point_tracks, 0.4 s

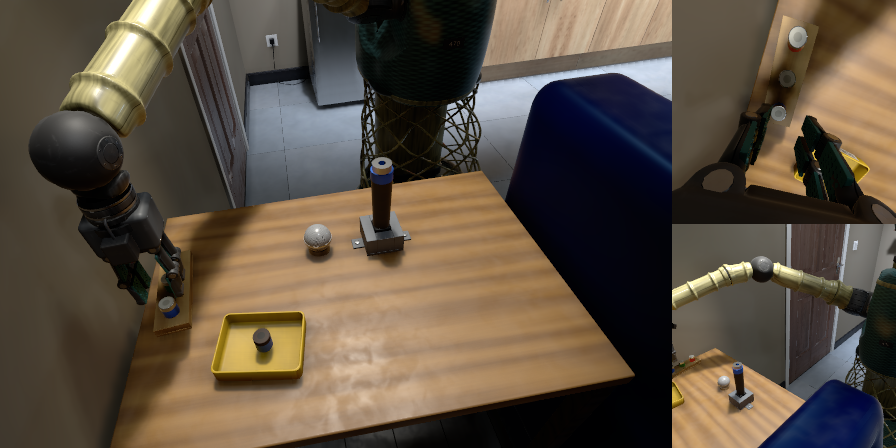R -268 86 588, 7 72 69, 97 -20 11, 41. Camera 546, -7 -73 -68
0: (122.4, 222.7, 0.505)
1: (136.9, 284.2, 0.585)
2: (178.4, 275.7, 0.591)

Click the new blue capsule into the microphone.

0: (127.2, 240.5, 0.530)
1: (140.6, 297.2, 0.610)
2: (180.3, 288.8, 0.616)
